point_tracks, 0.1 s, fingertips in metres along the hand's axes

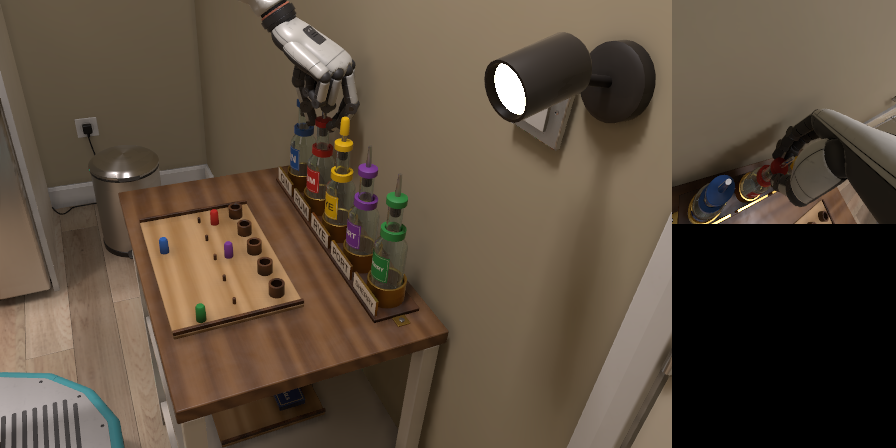R -23 -203 1147, -3 82 57, 93 23 -28, 22, tips 20 42 176, 37 85 178, 11 86 177, -14 61 79, -31 59 72. Base. Camera 690, 5 -83 -56
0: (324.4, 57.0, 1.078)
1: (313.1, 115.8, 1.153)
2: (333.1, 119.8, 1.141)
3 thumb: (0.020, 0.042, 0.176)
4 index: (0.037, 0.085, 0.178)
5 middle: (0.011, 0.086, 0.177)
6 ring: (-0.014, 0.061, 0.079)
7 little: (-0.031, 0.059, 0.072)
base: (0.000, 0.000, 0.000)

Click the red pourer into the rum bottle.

0: (324.3, 51.6, 1.072)
1: (316.5, 111.8, 1.145)
2: (329.4, 114.4, 1.137)
3 thumb: (0.028, 0.098, 0.149)
4 index: (0.029, 0.057, 0.166)
5 middle: (0.007, 0.061, 0.165)
6 ring: (-0.014, 0.062, 0.079)
